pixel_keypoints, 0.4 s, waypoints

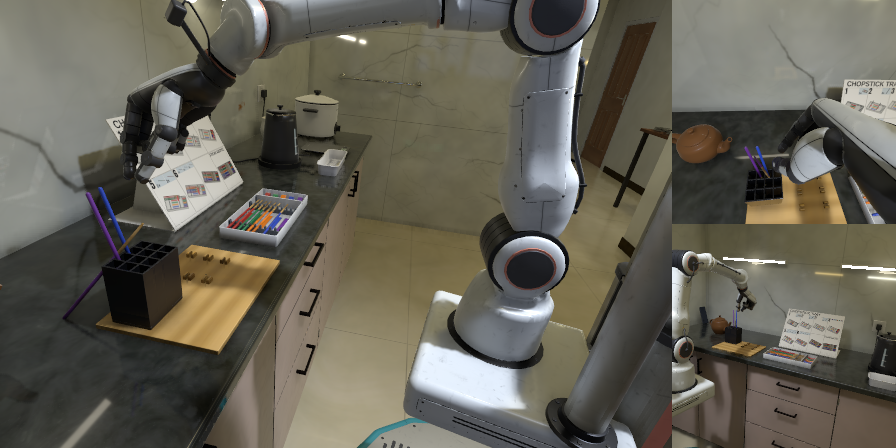R -322 -89 616, -29 96 -5, -84 -23 49, 0, tips 21 50 176, 22 82 179, 9 61 105, -14 57 93, -30 55 85. Base. Camera 1309, 9 -90 -42

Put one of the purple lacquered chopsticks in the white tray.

R318308483294411465287409465t500500500i500500500m499501500r500500499l500500500 B500500500
